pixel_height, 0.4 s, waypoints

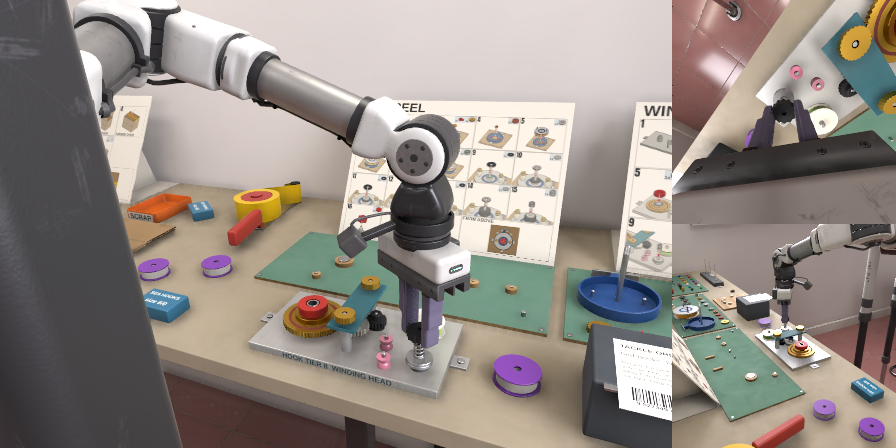R 85 348 495, 0 100 0, -50 0 87, 27. Base. Camera 411, -2 38 92, 100 5 0

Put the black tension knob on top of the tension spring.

R419329061500583500515 B500500500
